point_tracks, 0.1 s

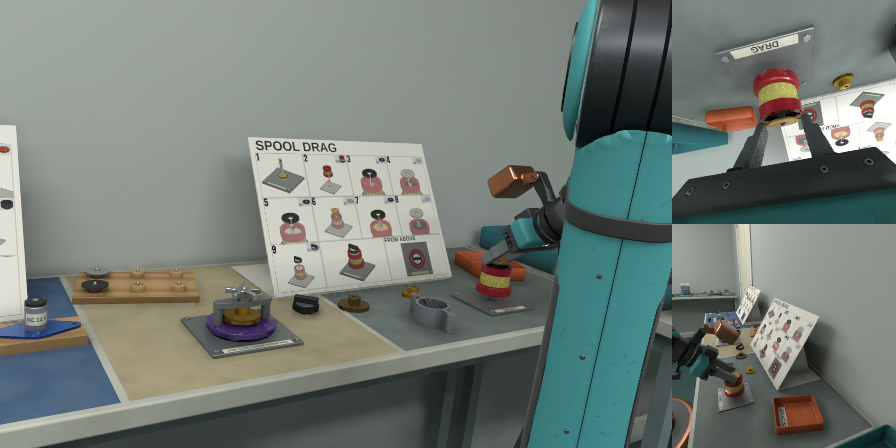R 304 61 1149, -46 44 77, -85 4 -53, 48. Camera 376, 10 -97 -22
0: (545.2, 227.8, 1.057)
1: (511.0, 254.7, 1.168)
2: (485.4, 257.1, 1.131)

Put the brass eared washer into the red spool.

0: (545.2, 227.8, 1.057)
1: (512.8, 254.5, 1.170)
2: (483.4, 257.3, 1.129)
